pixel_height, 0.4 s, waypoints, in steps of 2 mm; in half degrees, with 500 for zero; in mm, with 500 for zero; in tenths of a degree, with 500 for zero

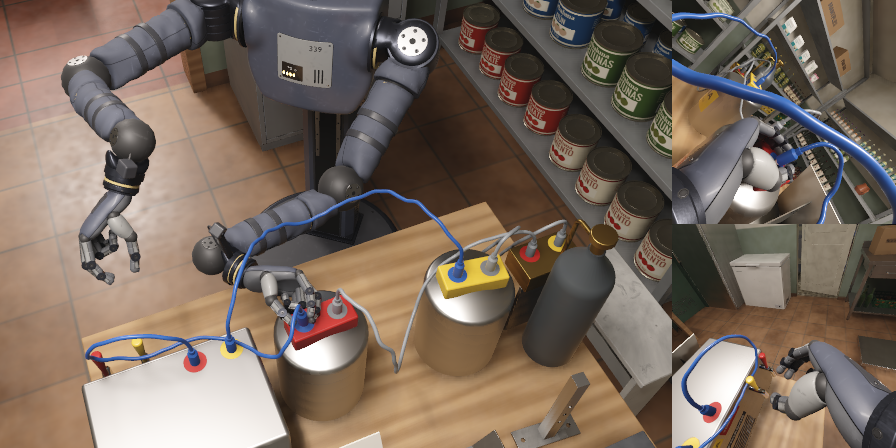R -356 1026 673, 33 78 -53, -91 12 -39, 29, tips 15 25 124, 24 69 125, 6 69 125, -10 40 66, -21 39 59. L -54 1093 624, 37 -2 -93, -93 1 -37, 18, tips 14 -33 124, 23 -66 126, 5 -67 128, -10 -43 56, -22 -42 51. Base. Camera 2165, 1 80 60, 100 -1 0

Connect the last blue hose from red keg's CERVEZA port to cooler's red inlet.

R120269569500500500501t500500500i500500500m500500500r500500500l500500500 L297313540520510503506t501505500i500498499m501500498r500502507l500502505 B500500500
